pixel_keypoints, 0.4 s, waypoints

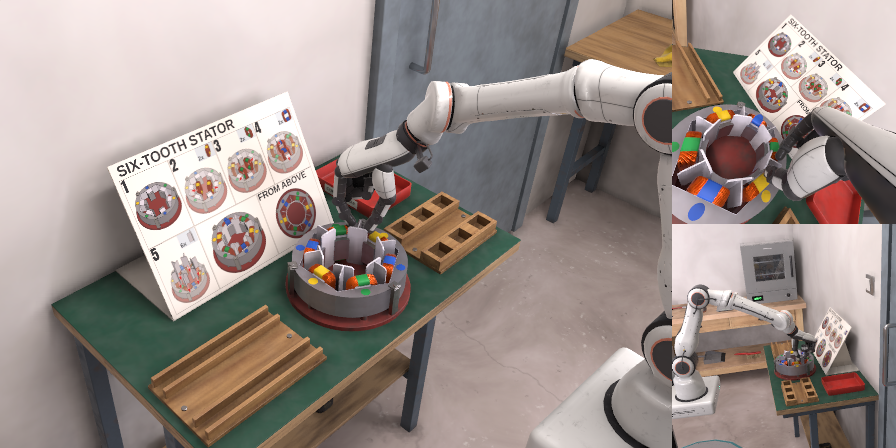R 47 -11 1430, -5 80 59, -96 -20 20, 4, tips 36 45 175, 29 83 177, 8 57 91, -14 53 84, -30 54 77. Base. Camera 961, 4 -79 -61

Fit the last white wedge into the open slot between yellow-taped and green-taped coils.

R527415501531494500516489501t487500503i501502500m500500500r499500500l500500501
